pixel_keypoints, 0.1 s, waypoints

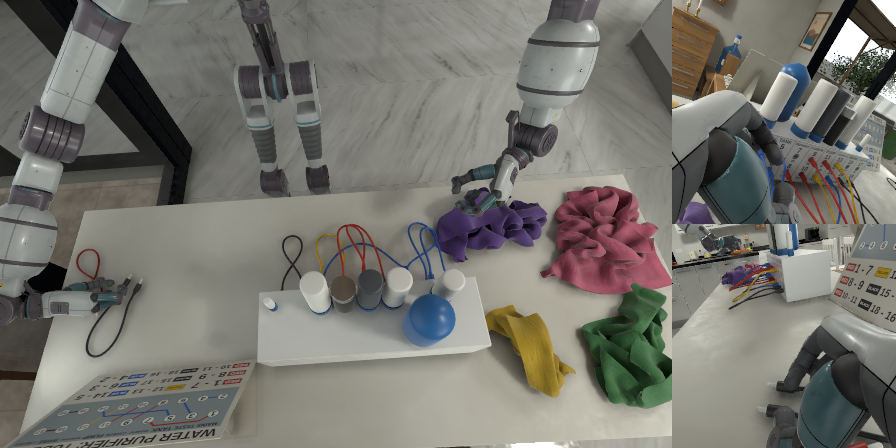R -616 174 997, 40 -20 90, 90 27 -34, 11, tips 24 36 133, 26 81 135, 9 54 93. L 295 -61 878, -87 32 38, -5 -81 58, 12, tips 25 -36 133, 26 -81 135, 9 -54 93. Base. Camera 970, -5 -43 -90

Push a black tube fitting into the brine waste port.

R244614513283585513292591511t499500500i500500501m500500500 L666436500614453502619471497i500500500m500500500 B500500500
